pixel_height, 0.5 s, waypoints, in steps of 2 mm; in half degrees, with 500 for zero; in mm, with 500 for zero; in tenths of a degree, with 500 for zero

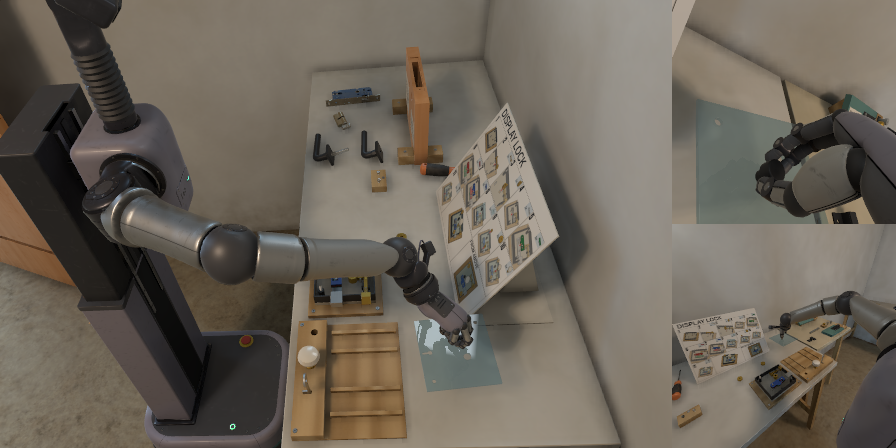R 144 881 570, 10 99 -2, 75 -9 -66, 12, tips 13 27 104, 20 51 105, 5 52 105, -9 36 48. Base. Camera 1778, -6 70 71, 100 9 0

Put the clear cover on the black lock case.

R346291457500503501488t501515495i498492498m500493497r500500500
